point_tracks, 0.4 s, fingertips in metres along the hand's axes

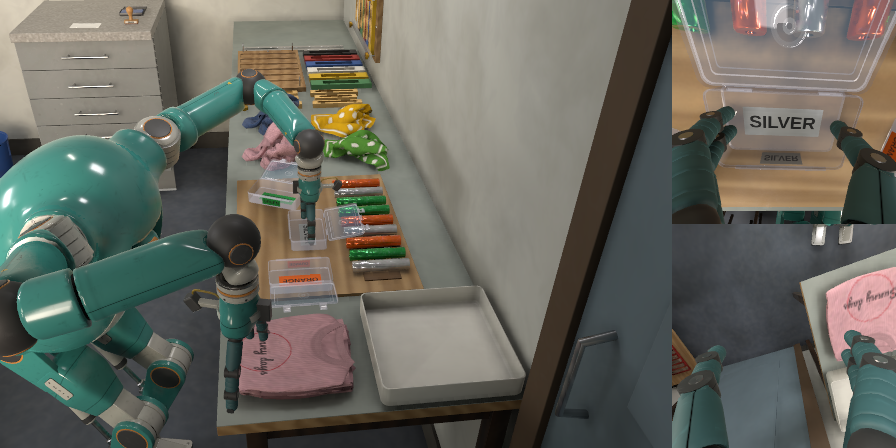R -141 218 958, -2 83 55, 14 -54 83, 126, tips 0 -75 146, 12 74 147, -12 74 147. L -69 5 1615, -2 84 53, 11 53 -84, 107, tips 0 62 147, 12 -62 148, -12 -62 148. Base. Camera 933, 2 -83 -55
0: (238.7, 304.7, 0.892)
1: (230.8, 400.5, 0.897)
2: (255.4, 331.3, 1.018)
3 thumb: (0.000, -0.075, 0.146)
4 index: (0.012, 0.074, 0.147)
5 middle: (-0.012, 0.074, 0.147)
10: (308.5, 184.5, 1.551)
11: (310.5, 238.2, 1.562)
12: (307.0, 212.2, 1.668)
13 thumb: (0.000, 0.062, 0.147)
14 index: (0.012, -0.062, 0.148)
15 middle: (-0.012, -0.062, 0.148)
base: (0.000, 0.000, 0.000)

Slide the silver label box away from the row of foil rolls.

0: (238.6, 304.7, 0.892)
1: (230.8, 400.5, 0.897)
2: (255.4, 331.3, 1.018)
10: (293.9, 185.5, 1.547)
11: (295.9, 239.7, 1.557)
12: (293.2, 213.0, 1.666)
13 thumb: (0.000, 0.061, 0.145)
14 index: (0.012, -0.062, 0.146)
15 middle: (-0.012, -0.062, 0.146)
